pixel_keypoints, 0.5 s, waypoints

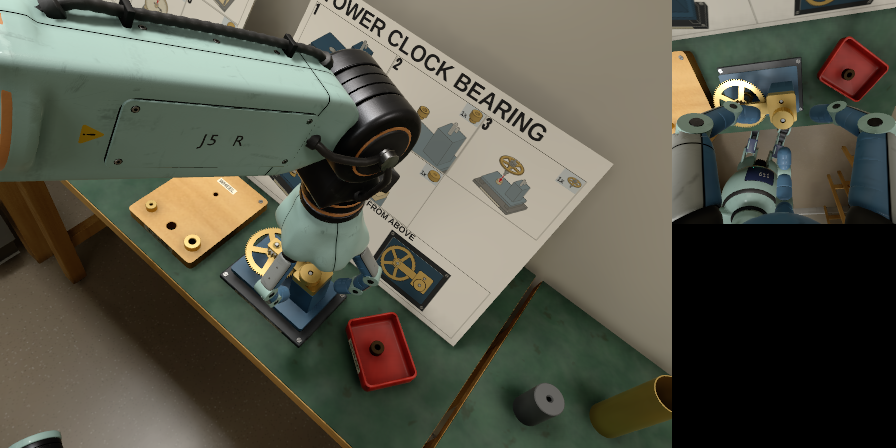R -33 59 576, -19 55 81, 23 83 -51, 61, tips 0 -37 138, 34 20 139, -33 20 139. Base. Camera 612, 19 -55 -81

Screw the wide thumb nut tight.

R466478355443531383457629379t500499500i500500500m500500500 B500500500
